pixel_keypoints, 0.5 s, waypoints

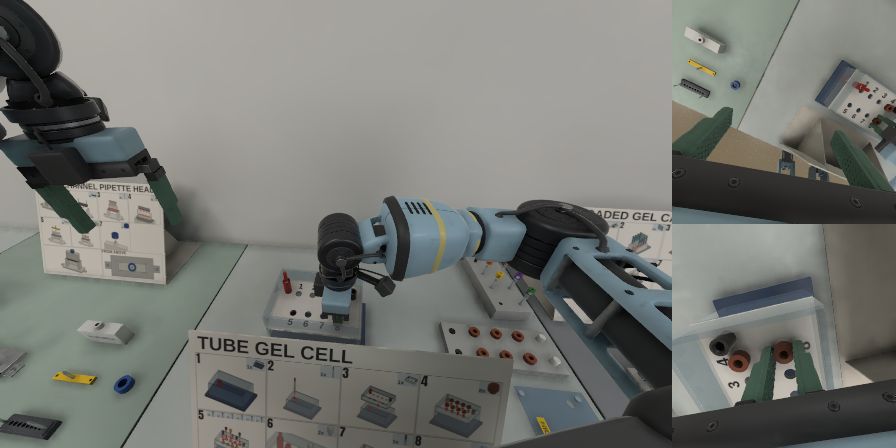R 6 193 481, 0 79 61, -12 60 -79, 21. L -302 -7 328, 0 80 60, 99 -10 13, 110. Base. Camera 1404, 0 -80 -60

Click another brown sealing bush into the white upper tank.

R502577496503625480502638514 L236364498 B500500500
